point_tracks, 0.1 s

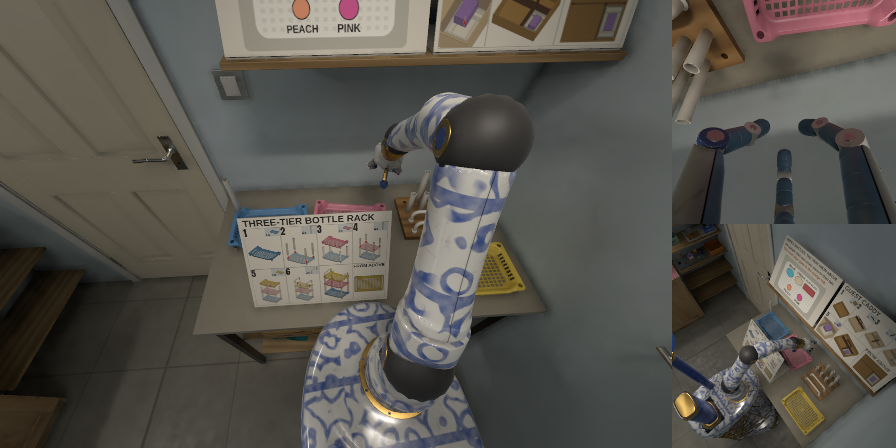R 158 -206 836, 3 -2 100, -76 -65 1, 38, tips 0 -27 146, 23 14 147, -23 14 146. Base. Camera 787, 0 -60 -80
0: (388.7, 152.5, 0.716)
1: (388.6, 167.5, 0.836)
2: (375.5, 156.4, 0.836)
3: (0.000, -0.027, 0.146)
4: (0.023, 0.014, 0.147)
5: (-0.023, 0.014, 0.146)
base: (0.000, 0.000, 0.000)

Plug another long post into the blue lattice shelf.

0: (404.1, 150.8, 0.719)
1: (403.1, 167.7, 0.837)
2: (390.6, 155.9, 0.841)
4: (0.024, 0.014, 0.147)
